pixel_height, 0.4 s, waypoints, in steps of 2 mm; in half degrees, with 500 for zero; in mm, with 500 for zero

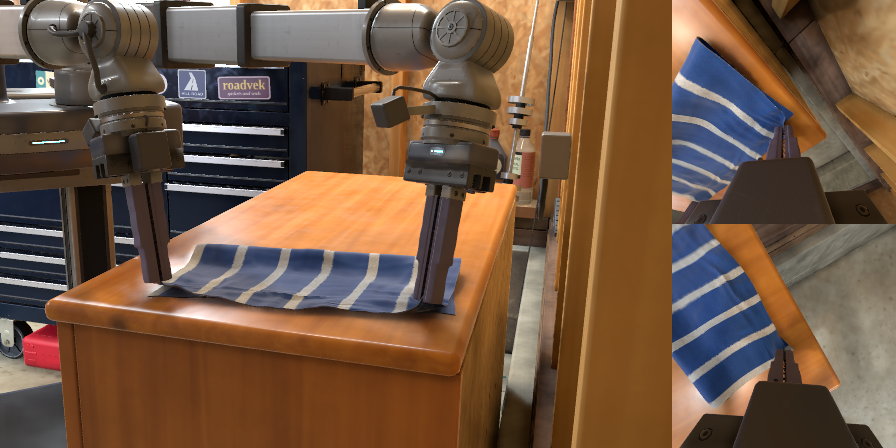R -178 228 705, 16 97 -20, -79 0 -62, 2. L 90 227 652, -15 96 -23, 62 -9 -78, 2. Camera 989, 0 24 97, 100 -1 0

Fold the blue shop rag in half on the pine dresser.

R157252388481500486499 L428265391471497490498
